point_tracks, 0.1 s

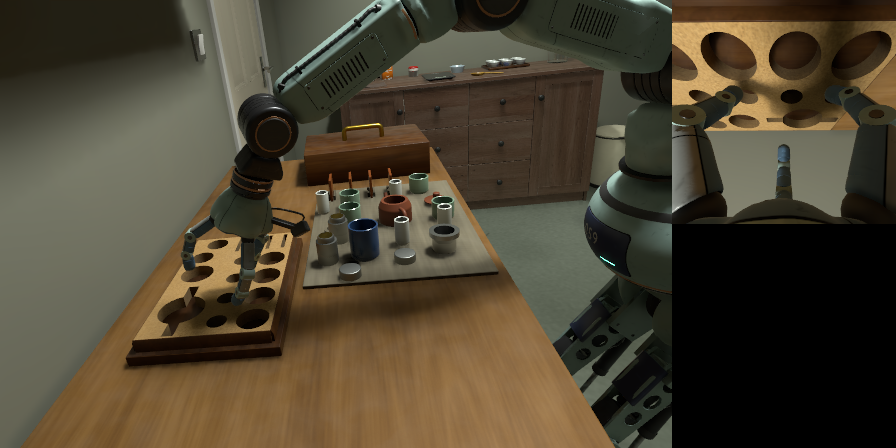R -175 79 741, -32 86 40, -50 21 -84, 101, tips 0 -59 146, 51 29 147, -51 29 147. Base. Camera 437, -11 -90 -41
0: (243.9, 207.1, 0.693)
1: (250.8, 261.7, 0.792)
2: (197.8, 284.6, 0.690)
3: (0.000, -0.059, 0.146)
4: (0.051, 0.029, 0.147)
5: (-0.051, 0.029, 0.147)
base: (0.000, 0.000, 0.000)

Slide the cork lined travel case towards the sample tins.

0: (254.2, 199.6, 0.714)
1: (259.8, 253.7, 0.813)
2: (209.7, 274.9, 0.711)
4: (0.051, 0.029, 0.146)
5: (-0.051, 0.029, 0.146)
